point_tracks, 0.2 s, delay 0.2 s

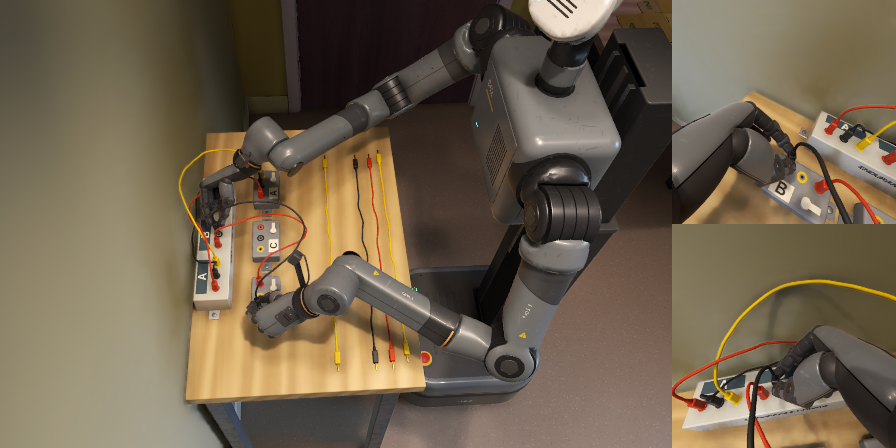R -268 -10 1294, -9 97 23, -93 -16 34, 0, tips 16 35 124, 24 57 126, 6 45 63, -13 42 57. L -159 167 1212, -40 -10 91, 68 -70 22, 0, tips 16 -35 123, 24 -57 125, 6 -45 64, -14 -42 57. Base. Camera 1187, 1 -54 -84
0: (217.5, 165.3, 1.266)
1: (219.2, 219.2, 1.291)
2: (211.6, 217.7, 1.298)
3: (0.016, 0.035, 0.124)
4: (0.024, 0.057, 0.126)
5: (0.006, 0.045, 0.063)
6: (-0.013, 0.042, 0.057)
10: (276.2, 317.0, 1.102)
11: (262.3, 299.4, 1.214)
12: (255.6, 306.4, 1.210)
13: (0.016, -0.035, 0.123)
14: (0.024, -0.057, 0.125)
15: (0.006, -0.045, 0.064)
16: (-0.014, -0.042, 0.057)
base: (0.000, 0.000, 0.000)

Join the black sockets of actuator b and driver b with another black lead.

0: (217.9, 167.8, 1.273)
1: (219.7, 221.4, 1.297)
2: (211.9, 220.0, 1.304)
3: (0.018, 0.045, 0.121)
4: (0.023, 0.048, 0.123)
5: (0.006, 0.045, 0.064)
6: (-0.014, 0.042, 0.057)
10: (276.3, 318.1, 1.110)
11: (262.7, 300.8, 1.222)
12: (256.0, 307.8, 1.218)
13: (0.019, -0.042, 0.121)
14: (0.024, -0.051, 0.123)
15: (0.006, -0.045, 0.065)
16: (-0.013, -0.042, 0.057)
